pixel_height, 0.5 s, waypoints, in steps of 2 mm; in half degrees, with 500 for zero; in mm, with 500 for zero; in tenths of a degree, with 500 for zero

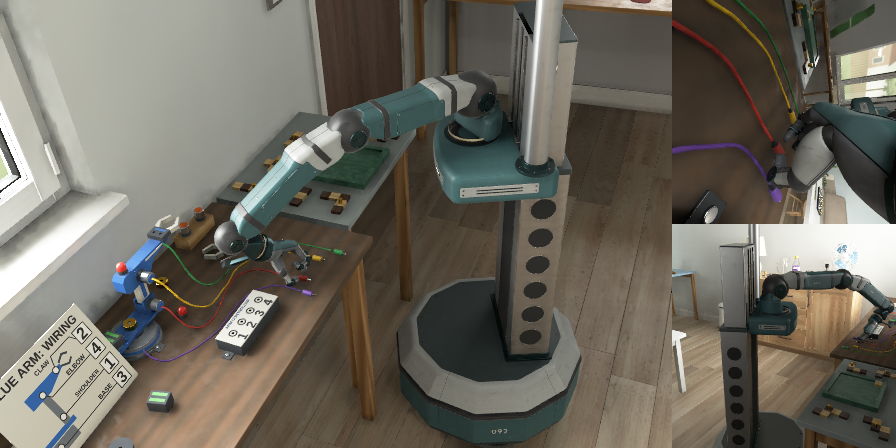R -190 1166 1317, 47 85 -24, 45 0 89, 12, tips 17 28 106, 17 66 107, 6 44 74. Base. Camera 1896, -6 61 79, 100 9 0

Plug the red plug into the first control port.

R303281359500500500501t500500500i500500500m500500500 B500500500
